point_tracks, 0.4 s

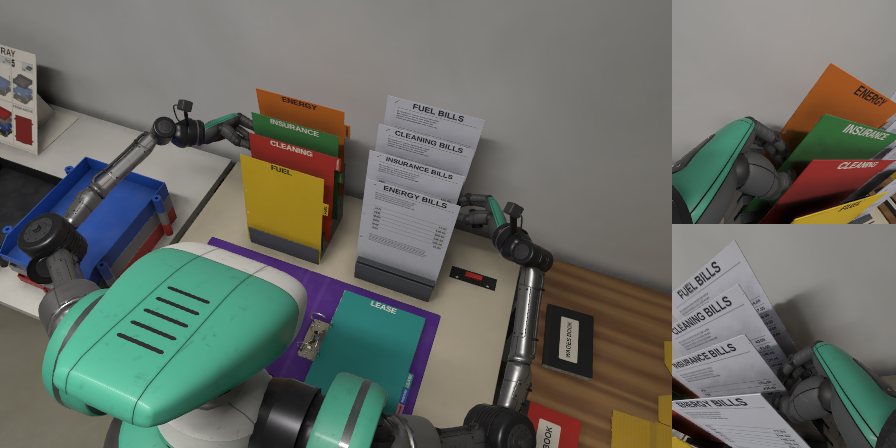R 258 -32 1146, -82 -7 57, 47 -67 58, 7, tips 15 36 124, 24 58 125, 6 58 125, -10 41 66, -21 39 60. L -180 -191 1233, 84 52 15, -36 75 -56, 7, tips 15 -36 124, 23 -58 125, 6 -58 125, -10 -40 66, -21 -39 60. Base. Camera 1137, 2 -62 -78
0: (505.8, 211.5, 1.077)
1: (449.2, 212.4, 1.138)
2: (453.4, 204.3, 1.154)
3: (0.015, 0.036, 0.124)
4: (0.024, 0.058, 0.125)
5: (0.006, 0.058, 0.125)
6: (-0.010, 0.041, 0.066)
7: (-0.021, 0.039, 0.060)
10: (215.3, 115.3, 1.215)
11: (256.9, 146.7, 1.225)
12: (262.0, 139.2, 1.240)
13: (0.015, -0.036, 0.124)
14: (0.023, -0.058, 0.125)
15: (0.006, -0.058, 0.125)
16: (-0.010, -0.040, 0.066)
17: (-0.021, -0.039, 0.060)
base: (0.000, 0.000, 0.000)

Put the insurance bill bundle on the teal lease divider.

0: (505.4, 211.9, 1.075)
1: (449.4, 211.7, 1.138)
2: (452.4, 205.7, 1.150)
3: (0.015, 0.041, 0.124)
4: (0.024, 0.054, 0.125)
5: (0.006, 0.054, 0.125)
10: (215.7, 114.9, 1.217)
11: (257.9, 145.2, 1.229)
12: (261.6, 139.7, 1.240)
13: (0.015, -0.041, 0.124)
14: (0.024, -0.053, 0.125)
15: (0.006, -0.053, 0.125)
